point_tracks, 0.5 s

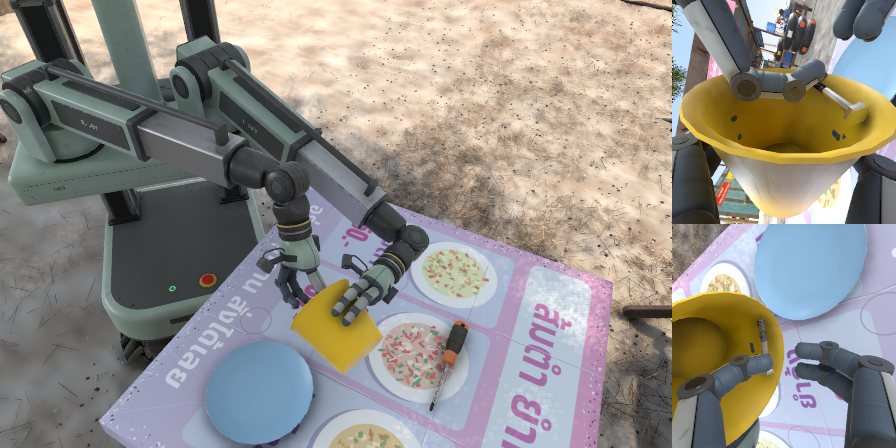R -54 158 837, 12 94 33, -68 -17 71, 21, tips 0 -20 130, 12 19 131, -12 19 131. L 4 182 783, -61 58 -54, -16 58 80, 103, tips 0 62 145, 12 -59 146, -12 -56 147. Camera 1278, 2 -71 -70
0: (297.0, 248.5, 0.798)
1: (313.4, 310.5, 0.823)
2: (299.4, 303.9, 0.852)
3: (0.000, -0.020, 0.130)
4: (0.012, 0.019, 0.131)
5: (-0.012, 0.019, 0.131)
10: (375.5, 282.1, 0.848)
11: (332.0, 339.5, 0.832)
12: (343.2, 311.9, 0.734)
13: (0.000, 0.062, 0.145)
14: (0.012, -0.059, 0.146)
15: (-0.012, -0.056, 0.147)

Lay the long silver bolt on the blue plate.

0: (306.8, 260.1, 0.792)
1: (323.8, 322.1, 0.816)
2: (309.5, 315.3, 0.845)
3: (0.000, -0.019, 0.129)
4: (0.012, 0.019, 0.130)
5: (-0.012, 0.019, 0.130)
10: (375.6, 282.0, 0.848)
11: (332.6, 338.0, 0.826)
12: (342.5, 313.7, 0.740)
13: (0.000, 0.053, 0.147)
14: (0.012, -0.049, 0.147)
15: (-0.012, -0.048, 0.147)
